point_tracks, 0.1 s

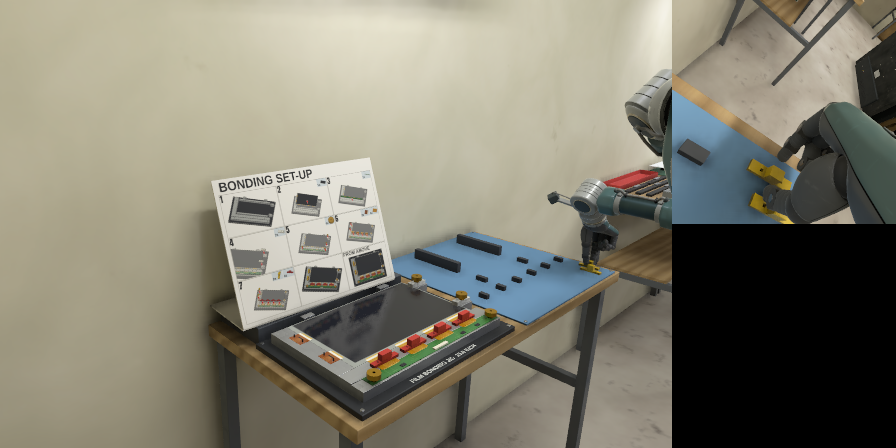R 700 94 1510, -1 95 30, 74 -19 64, 15, tips 15 26 124, 15 67 125, 6 44 74, -10 40 66, -21 39 60. Base. Camera 565, 1 -95 -30
0: (595.7, 215.3, 1.475)
1: (586.1, 258.4, 1.499)
2: (591.7, 255.5, 1.522)
3: (0.015, 0.026, 0.124)
4: (0.015, 0.067, 0.125)
5: (0.006, 0.044, 0.074)
6: (-0.010, 0.040, 0.066)
7: (-0.021, 0.039, 0.060)
base: (0.000, 0.000, 0.000)

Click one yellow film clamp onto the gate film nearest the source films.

0: (595.4, 217.1, 1.476)
1: (585.7, 260.2, 1.501)
2: (591.4, 257.2, 1.523)
7: (-0.021, 0.039, 0.059)
